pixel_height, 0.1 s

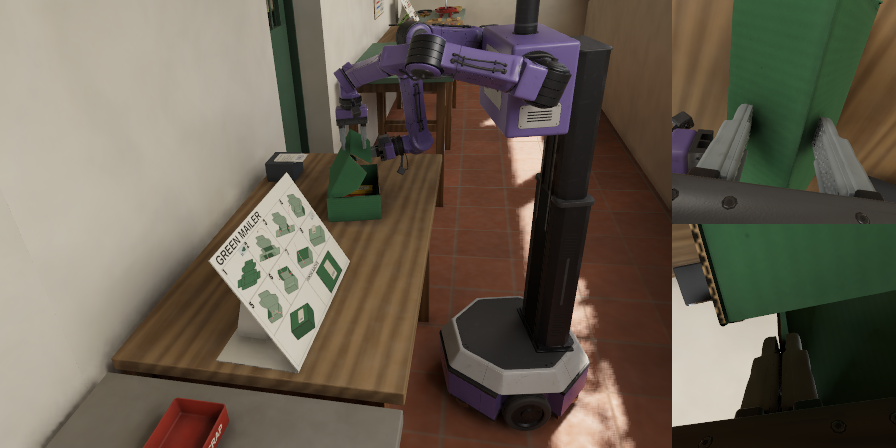R 24 655 1675, -98 17 5, -6 -2 -100, 6. L 9 572 1554, 1 100 0, -100 1 3, 53. Base. Camera 781, -4 48 88, 100 8 0

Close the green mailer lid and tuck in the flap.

R358154126500500500494 L351149194500500503491 B500500500
